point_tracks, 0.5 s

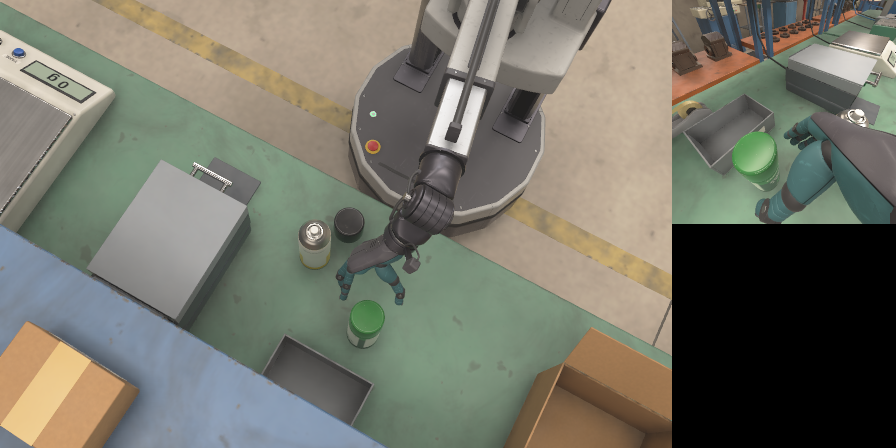R 65 134 1409, 11 78 61, -96 -7 26, 90, tips 15 -5 122, 21 100 120, 4 101 123, -12 100 119, -28 99 100. Camera 1544, 2 -31 -95
0: (364.6, 245.7, 1.336)
1: (398.9, 297.9, 1.395)
2: (341.4, 292.1, 1.424)
3: (0.015, -0.005, 0.122)
4: (0.021, 0.100, 0.120)
5: (0.004, 0.101, 0.123)
6: (-0.012, 0.100, 0.119)
7: (-0.028, 0.099, 0.100)

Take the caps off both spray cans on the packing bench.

0: (360.2, 271.5, 1.352)
1: (391.9, 322.0, 1.412)
2: (339.6, 316.2, 1.438)
3: (0.015, -0.004, 0.122)
4: (0.021, 0.098, 0.121)
5: (0.004, 0.099, 0.123)
7: (-0.028, 0.098, 0.100)
